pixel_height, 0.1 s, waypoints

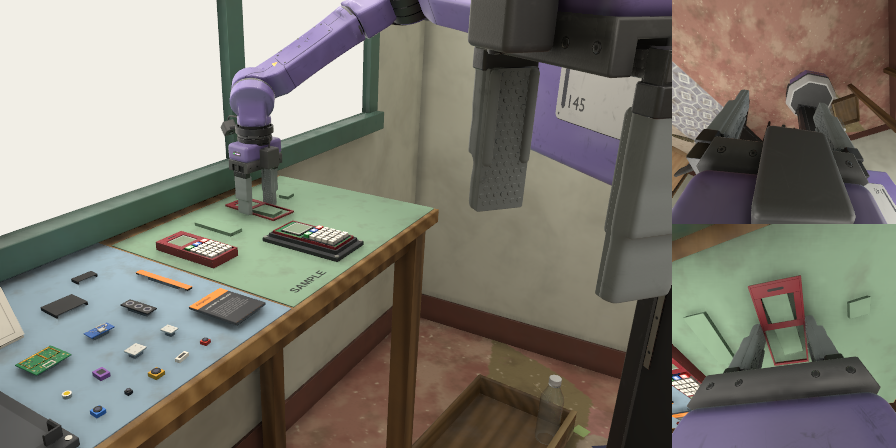R -148 414 1135, 0 100 0, 60 0 80, 57. L 103 107 270, 0 100 0, -29 0 96, 94. Base. Camera 432, 0 37 93, 100 -1 0

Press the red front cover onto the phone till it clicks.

R257197028500500500489 L555220325 B500500500
